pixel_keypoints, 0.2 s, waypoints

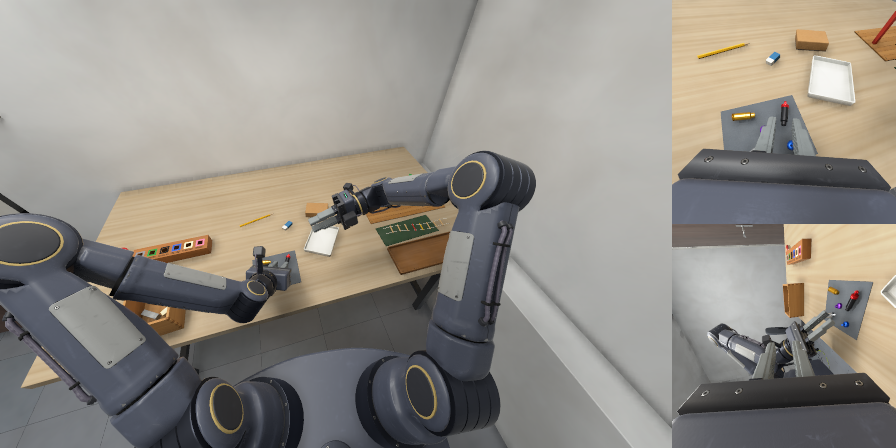R -59 2 632, -90 42 -9, 19 58 79, 24. L -174 131 703, 8 -16 98, 100 7 -7, 22. Camera 675, 0 -65 -76

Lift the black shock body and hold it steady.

R516473500 L431582526
